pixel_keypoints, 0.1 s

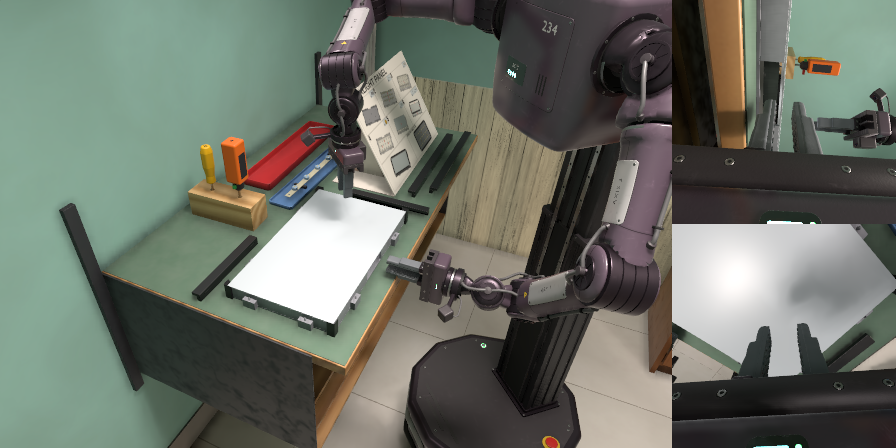R 22 -84 1179, 0 81 59, -33 -56 76, 26. L 125 91 1093, -91 -25 34, 0 -81 -59, 16. Base. Camera 755, -1 -81 -59

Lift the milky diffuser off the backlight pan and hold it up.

R509379500 L608583500
